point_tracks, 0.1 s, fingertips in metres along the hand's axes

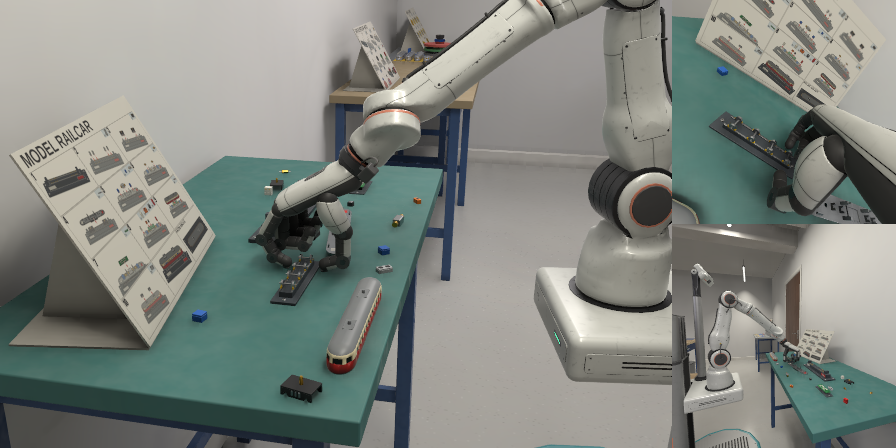R -51 77 1226, -1 94 34, -98 -8 20, 27, tips 24 33 154, 24 100 157, 9 62 106, -14 57 94, -30 56 85. Base. Camera 485, 0 -94 -34
0: (304.4, 201.0, 1.185)
1: (318.3, 270.1, 1.221)
2: (291.3, 267.4, 1.231)
3 thumb: (0.024, 0.033, 0.154)
4 index: (0.024, 0.100, 0.157)
5 middle: (0.009, 0.062, 0.106)
6 ring: (-0.014, 0.057, 0.094)
7 little: (-0.030, 0.056, 0.085)
base: (0.000, 0.000, 0.000)

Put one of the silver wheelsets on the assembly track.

0: (304.3, 193.9, 1.180)
1: (318.5, 263.4, 1.217)
2: (291.4, 260.8, 1.226)
4 index: (0.024, 0.101, 0.157)
